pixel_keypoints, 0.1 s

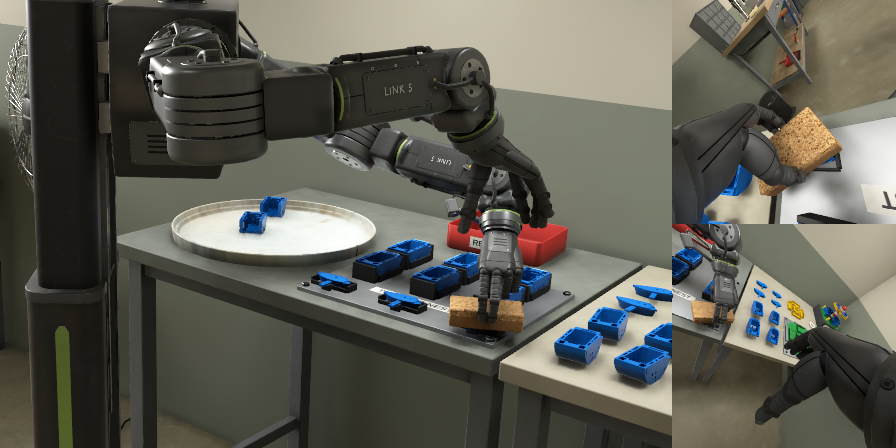R 195 -3 1150, -4 96 27, 87 -10 49, 81, tips 13 -10 103, 18 89 104, 3 90 105, -11 90 102, -24 88 86. L 229 128 1445, -5 96 27, 12 -26 96, 55, tips 12 -5 104, 20 -73 106, 5 -73 105, -9 -36 47, -18 -35 43. Base. Camera 553, 4 -96 -27

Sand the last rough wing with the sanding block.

R670350499628503499693490499t500500500 L647513507640614502640635512t503455486i498523497m500523494r500501500l501501501 B500500500
